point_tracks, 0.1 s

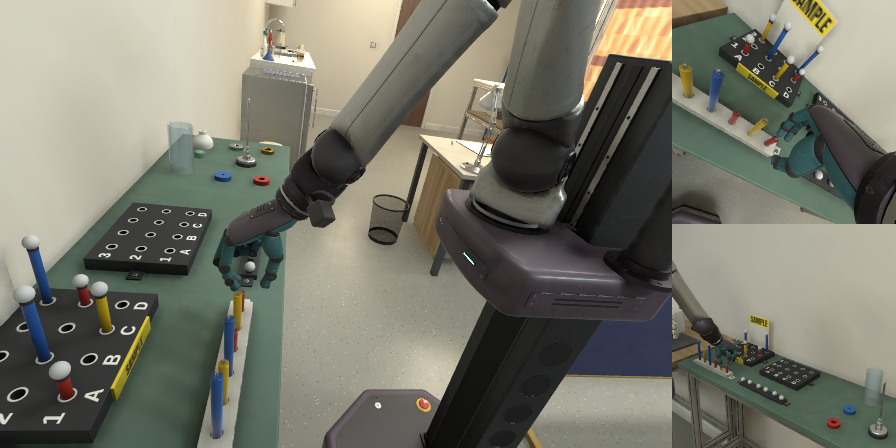R -133 87 563, -14 87 48, -99 -7 -16, 29, tips 15 25 125, 24 69 126, 7 69 125, -10 40 66, -22 39 59. Base. Camera 1283, 15 -87 -47
0: (251.2, 210.7, 0.505)
1: (265.3, 279.6, 0.567)
2: (233.0, 278.3, 0.559)
3: (0.015, 0.025, 0.125)
4: (0.024, 0.069, 0.126)
5: (0.007, 0.069, 0.125)
6: (-0.010, 0.040, 0.066)
7: (-0.022, 0.039, 0.059)
base: (0.000, 0.000, 0.000)

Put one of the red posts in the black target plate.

0: (244.7, 227.8, 0.504)
1: (258.1, 295.4, 0.565)
2: (225.8, 293.8, 0.557)
4: (0.024, 0.068, 0.125)
7: (-0.021, 0.039, 0.059)
